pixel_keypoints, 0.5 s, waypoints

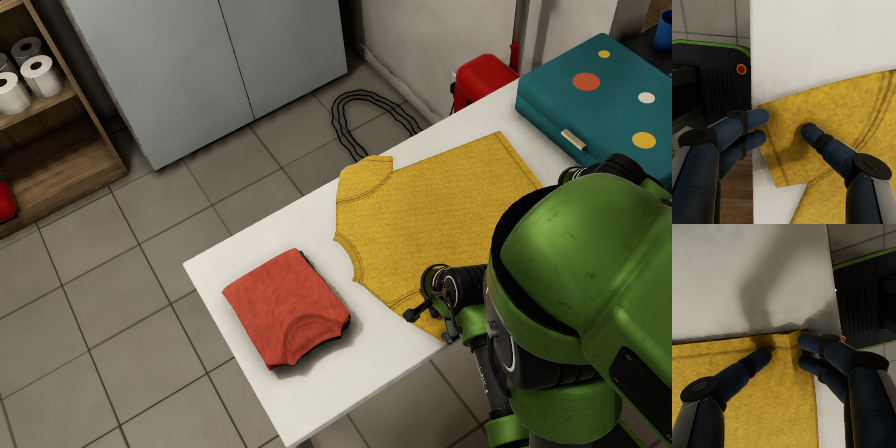R 458 8 1311, 11 57 81, 34 75 -58, 24, tips 0 -20 145, 12 21 146, -12 20 146. L 197 181 1224, 11 58 81, -51 -66 55, 31, tips 0 24 146, 12 -22 147, -12 -24 147. Base. Camera 1136, -12 -58 -81

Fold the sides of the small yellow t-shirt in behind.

R738447505723494501731510508t500509500i500494500m500492500 L603593506598631501608651509t500490500i500509500m500509500 B500500500
